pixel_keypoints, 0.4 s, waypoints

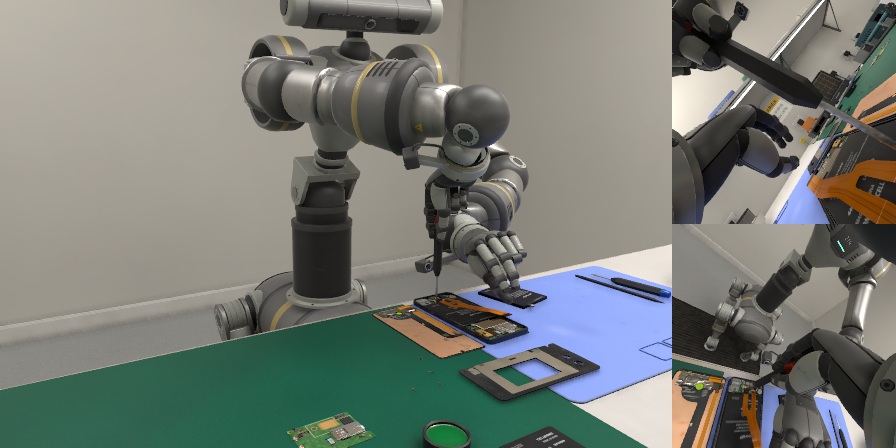R 149 12 759, 4 95 32, -9 -31 94, 2, tips 13 32 104, 20 47 106, 5 46 106, -8 36 47, -19 35 43. L 227 87 695, 30 73 -62, 15 60 78, 19, tips 13 -24 104, 20 -55 105, 6 -55 105, -8 -34 56, -18 -32 50. Camera 298, 0 -97 -23

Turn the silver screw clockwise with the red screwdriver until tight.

R603389499603514502599509496t501511496i499492497m500495498r500500500l500500500 L628498500666608502670584497t500501500i501500500m500500500r500500500l500500500
